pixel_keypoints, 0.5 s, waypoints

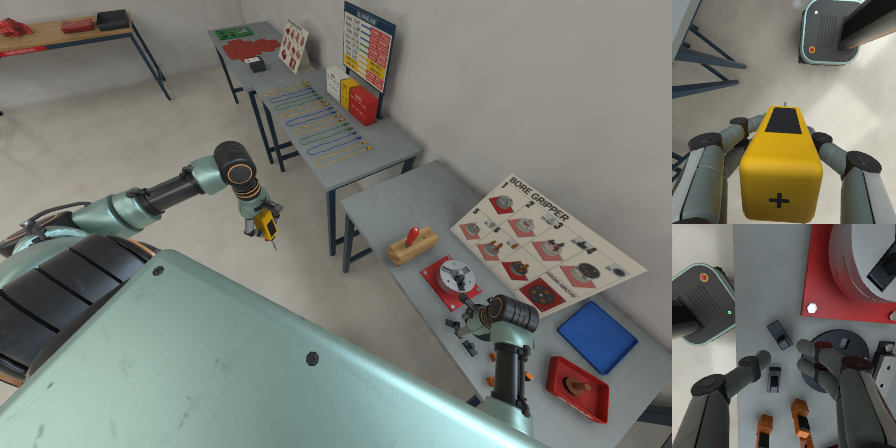R 405 317 710, 3 49 87, 80 -54 27, 28, tips 0 -23 145, 12 22 147, -12 22 147. L -207 6 657, 0 56 83, -43 75 -50, 36, tips 0 26 145, 12 -27 147, -12 -27 146. Base. Camera 830, 0 -56 -83

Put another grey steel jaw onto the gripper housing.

R642643528619655527627643522t500505498i500495499m500496499 L416462499425510505432493494t500475491i500521494m500521494 B500500500
